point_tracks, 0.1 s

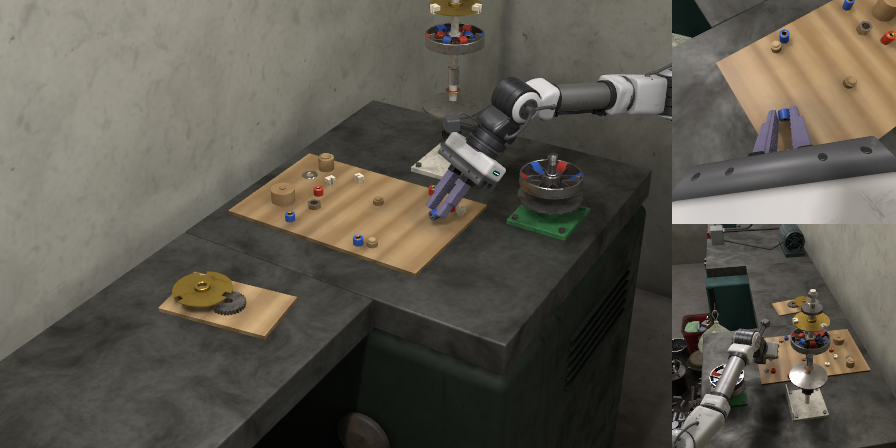R 178 -30 1857, -57 80 19, -55 -54 64, 17. Base. Camera 1856, -3 -85 -52
0: (478.9, 149.2, 1.833)
1: (444.3, 211.3, 1.845)
2: (431.3, 199.9, 1.868)
base: (0.000, 0.000, 0.000)

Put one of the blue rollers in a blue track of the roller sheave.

0: (480.8, 152.1, 1.841)
1: (444.5, 212.7, 1.841)
2: (433.1, 203.6, 1.866)
